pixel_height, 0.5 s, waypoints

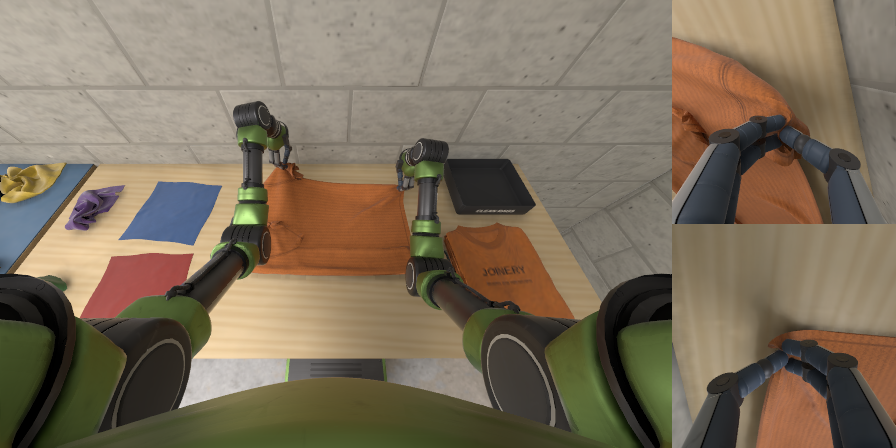R 251 653 582, 0 100 4, 21 3 -98, 0, tips 0 -4 141, 12 6 144, -12 7 144. L -193 587 630, 0 100 1, 47 -1 88, 0, tips 0 4 141, 12 -7 144, -12 -8 145. Base. Head 0 58. Camera 721, 0 85 53, 100 0 0

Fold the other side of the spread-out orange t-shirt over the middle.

R399185052497500500500t500514493i500486493m500487494 L285164108500500500500t500486492i500514494m500514494
